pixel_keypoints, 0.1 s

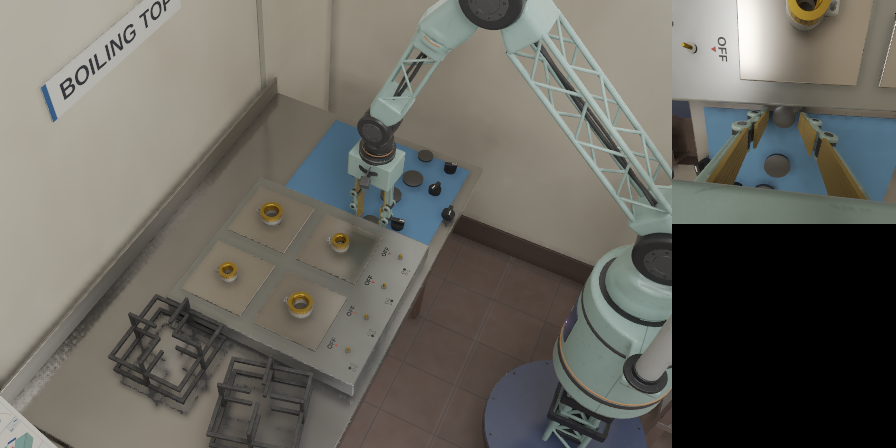R 93 -23 1975, -3 63 77, -85 -42 32, 60. Camera 2376, 3 -63 -78

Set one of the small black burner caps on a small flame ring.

R537443502542494504525482500
